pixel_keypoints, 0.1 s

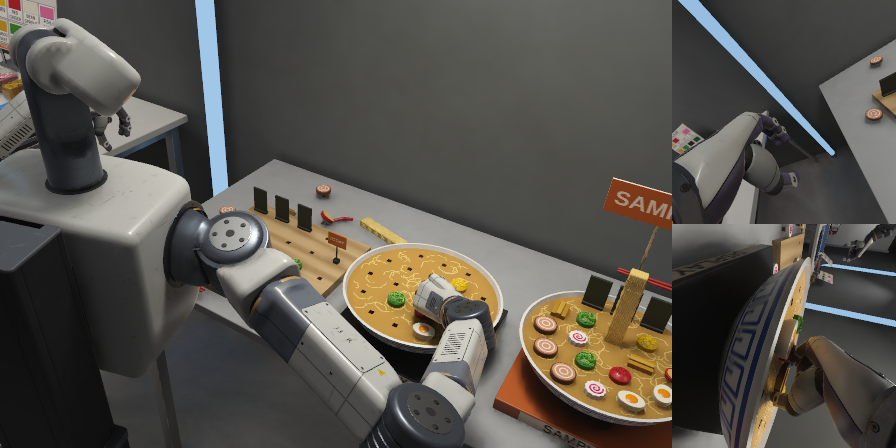R 217 157 1192, 46 5 89, -83 -34 45, 22, tips 14 21 124, 14 72 125, 7 45 63, -10 43 56, -22 42 51. L -533 -207 1449, 4 70 71, -36 67 -65, 47, tips 15 -16 124, 23 -77 125, 6 -78 125, -10 -40 66, -21 -39 59. Base. Camera 888, 3 -83 -56

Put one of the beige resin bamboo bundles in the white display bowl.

R588622500616621501599610499t500498500i500502500m500499500r500500500l501499500 L265308500274382502288361498t500500500i501499500m500500500r500500500l500500499 B500500500
